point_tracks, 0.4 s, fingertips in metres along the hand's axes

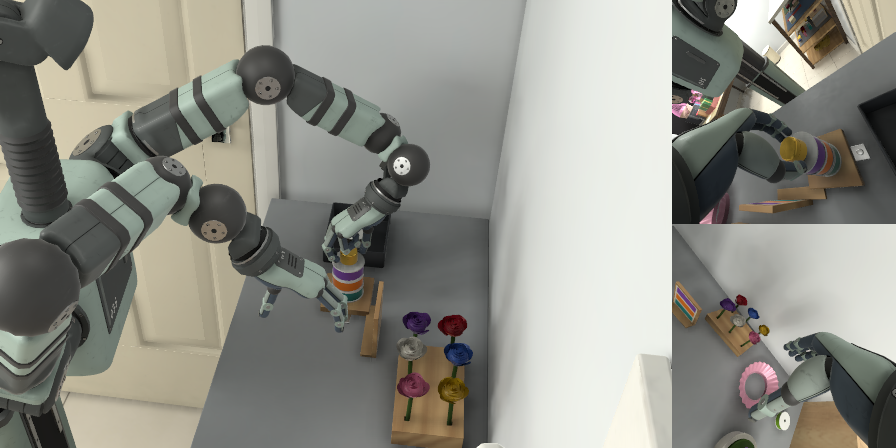R -45 117 1109, -1 76 65, 100 4 -3, 81, tips 13 -10 103, 18 89 104, 3 90 105, -11 90 102. L 23 48 1488, -1 77 64, 95 -19 25, 38, tips 12 -14 104, 20 -65 105, 5 -65 105, -8 -36 48. Base. Camera 1112, 1 -76 -65
0: (299.2, 243.9, 1.031)
1: (262.8, 310.3, 1.110)
2: (338.7, 313.3, 1.107)
3 thumb: (0.013, -0.010, 0.103)
4 index: (0.018, 0.089, 0.104)
5 middle: (0.003, 0.090, 0.105)
6 ring: (-0.011, 0.090, 0.102)
10: (349.3, 196.8, 1.411)
11: (363.3, 246.9, 1.495)
12: (332.3, 253.4, 1.480)
13 thumb: (0.012, -0.014, 0.104)
14 index: (0.020, -0.065, 0.105)
15 middle: (0.005, -0.065, 0.105)
16 ring: (-0.008, -0.036, 0.048)
base: (0.000, 0.000, 0.000)

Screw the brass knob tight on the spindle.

0: (299.0, 243.7, 1.031)
1: (262.5, 310.1, 1.110)
2: (338.5, 313.1, 1.107)
10: (348.3, 196.5, 1.411)
11: (353.0, 239.0, 1.510)
12: (340.9, 260.6, 1.466)
13 thumb: (0.012, -0.013, 0.104)
14 index: (0.020, -0.066, 0.105)
15 middle: (0.006, -0.067, 0.105)
16 ring: (-0.008, -0.034, 0.055)
